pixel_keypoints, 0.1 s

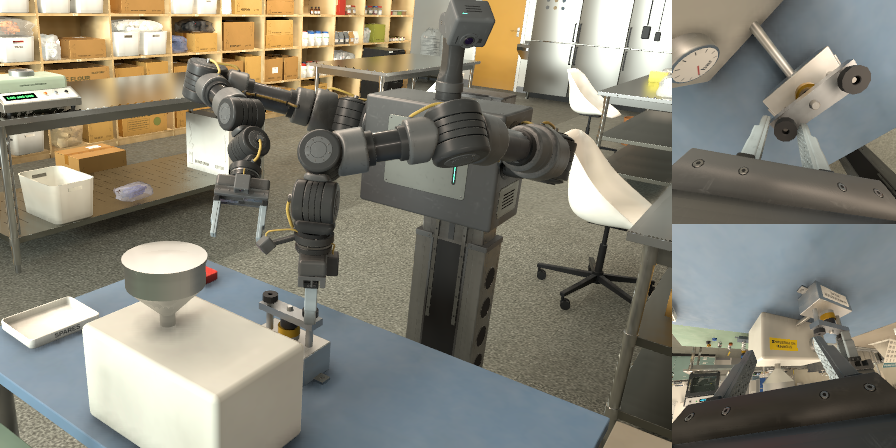R -203 17 1294, -6 89 -45, 99 11 9, 80. L -46 157 1142, -6 94 34, -1 -34 94, 39. Base. Camera 1516, 5 -94 -34

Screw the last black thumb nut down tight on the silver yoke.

R408435500 L477535501466617497481638504 B500500500
